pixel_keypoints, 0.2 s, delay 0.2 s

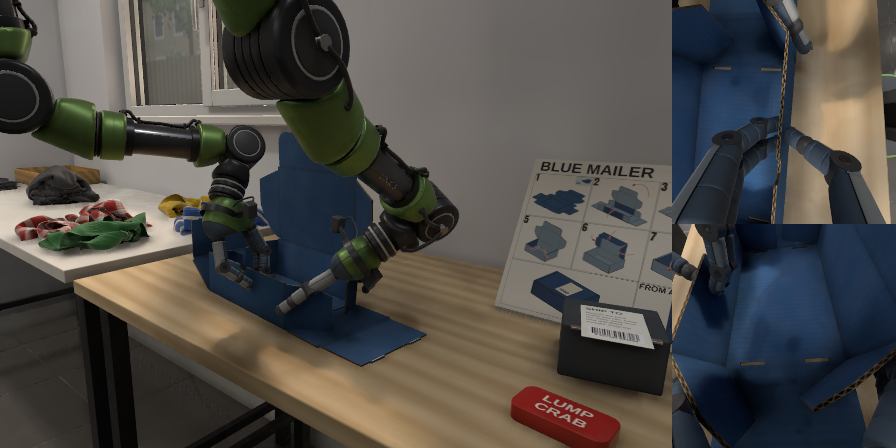R -21 126 815, -49 61 62, 71 -13 69, 126, tips 0 -96 132, 12 95 133, -12 94 134. L -147 98 826, 34 94 5, -73 30 -62, 0, tips 0 7 143, 12 -7 146, -12 -6 145. Base. Camera 330, 1 -98 -21

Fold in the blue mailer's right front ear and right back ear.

R516550499447622508513595499t500507504i500494504m500495503 L391491501410590501420584501t500482491i500518493m500514493 B500500500
